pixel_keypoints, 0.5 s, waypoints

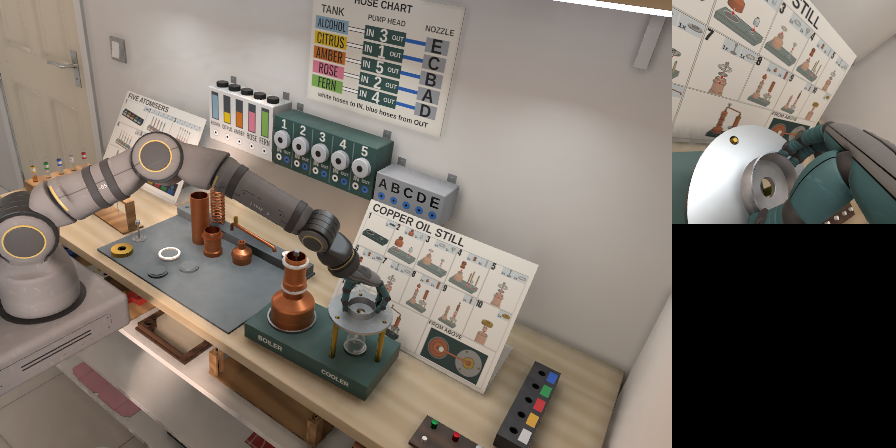R 55 171 1066, -9 87 48, 99 1 16, 53, tips 12 5 104, 20 70 105, 5 70 105. Base. Camera 1590, 9 -87 -49

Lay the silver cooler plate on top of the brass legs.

R531552501511624502538623500t501520498i499491499m500490498
